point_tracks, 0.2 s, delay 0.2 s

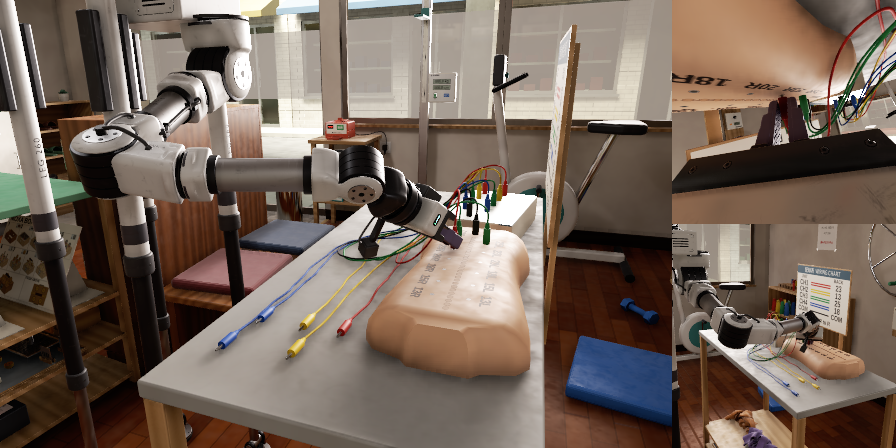R 190 25 806, 70 42 58, -53 -25 81, 11. Base. Camera 1130, -3 -96 -30
0: (405.0, 206.4, 0.736)
1: (456.0, 240.4, 0.794)
2: (442.6, 235.5, 0.818)
base: (0.000, 0.000, 0.000)

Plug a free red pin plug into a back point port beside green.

0: (405.6, 208.7, 0.738)
1: (453.6, 242.7, 0.799)
2: (444.8, 239.3, 0.816)
